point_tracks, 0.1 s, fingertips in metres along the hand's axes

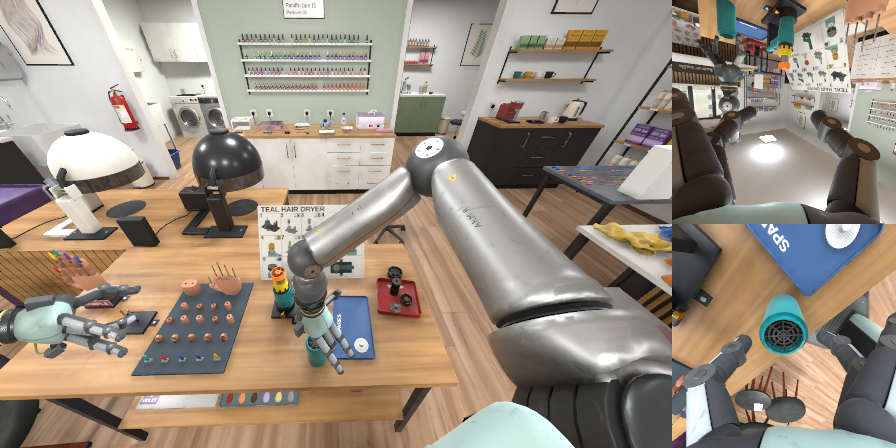R -55 317 618, 1 81 59, 78 37 -51, 73, tips 0 -47 145, 23 103 129, 0 45 146, -23 103 129. L -453 175 493, 78 -3 62, -55 -50 67, 61, tips 0 40 145, 23 -101 131, 0 -39 147, -23 -101 131. Base. Head -24 36. Camera 729, 0 -80 -59
0: (312.1, 312.9, 0.547)
1: (303.1, 327.6, 0.642)
2: (327.9, 348.9, 0.594)
3 thumb: (0.000, -0.047, 0.145)
4 index: (0.023, 0.103, 0.129)
5 middle: (0.000, 0.045, 0.146)
6 ring: (-0.023, 0.103, 0.129)
10: (41.9, 319.1, 0.418)
11: (130.0, 289.7, 0.520)
12: (127.8, 317.1, 0.466)
13 thumb: (0.000, 0.040, 0.145)
14 index: (0.023, -0.101, 0.131)
15 middle: (0.000, -0.039, 0.147)
16 ring: (-0.023, -0.101, 0.131)
base: (0.000, 0.000, 0.000)
head: (-0.413, 0.633)

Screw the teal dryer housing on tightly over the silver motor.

0: (312.3, 315.9, 0.556)
1: (303.3, 329.8, 0.651)
2: (328.0, 351.2, 0.603)
10: (41.8, 319.0, 0.418)
11: (130.0, 289.7, 0.520)
12: (127.8, 317.1, 0.465)
14 index: (0.023, -0.103, 0.128)
16 ring: (-0.023, -0.103, 0.129)
head: (-0.410, 0.633)
